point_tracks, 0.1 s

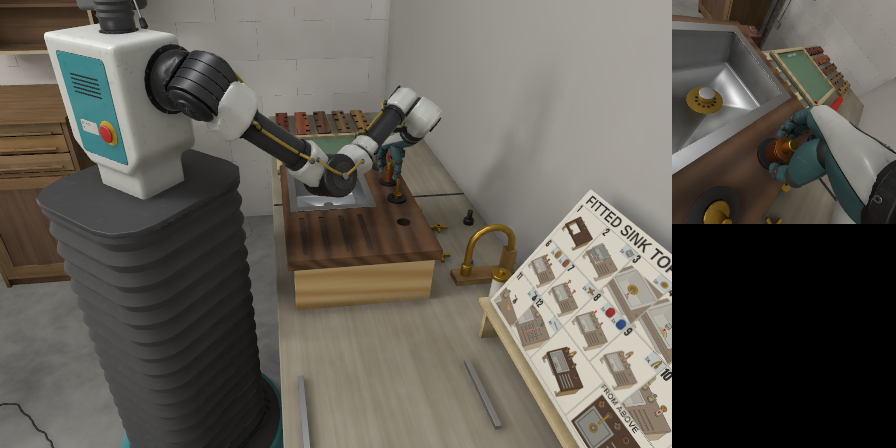R 154 -149 1359, -1 85 53, -50 -46 73, 36, tips 15 21 125, 24 73 125, 6 72 125, -10 40 66, -21 39 59. Base. Camera 786, 1 -84 -54
0: (391.9, 131.3, 1.296)
1: (394.4, 174.9, 1.339)
2: (383.0, 167.4, 1.380)
3: (0.015, 0.021, 0.125)
4: (0.024, 0.073, 0.125)
5: (0.006, 0.072, 0.125)
6: (-0.010, 0.040, 0.066)
7: (-0.021, 0.039, 0.059)
base: (0.000, 0.000, 0.000)

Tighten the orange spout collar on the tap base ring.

0: (392.0, 130.9, 1.297)
1: (395.2, 174.2, 1.342)
2: (381.7, 167.1, 1.379)
7: (-0.021, 0.039, 0.060)
